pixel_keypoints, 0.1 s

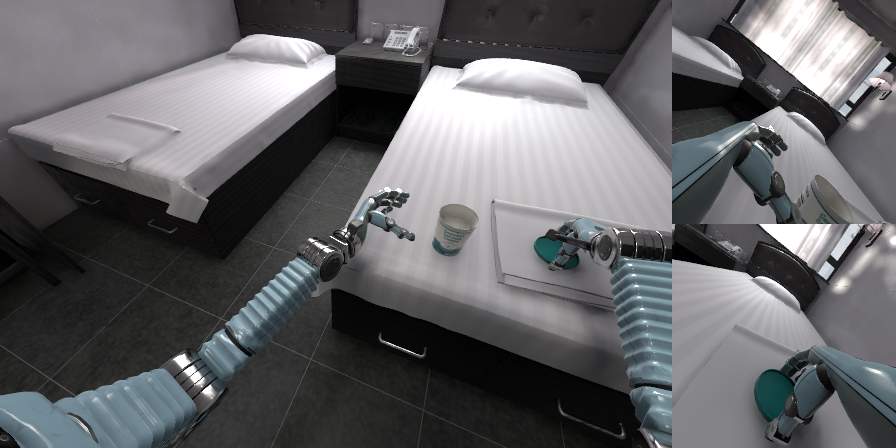R 527 68 637, -6 67 74, 62 -55 56, 101, tips 16 45 128, 26 155 128, 7 169 130, -12 159 125, -30 158 100. L 164 -21 635, 98 20 10, -7 71 -70, 108, tips 16 -23 126, 25 -155 128, 6 -155 128, -11 -156 123, -27 -154 104. Camera 543, 0 -71 -71

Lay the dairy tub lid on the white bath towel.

R756492511714567513722523505t500501500i500498501m500500500r500500500l500499501 L519470500571515500565460500t500501501i500499500m500500500r500500500l500498499
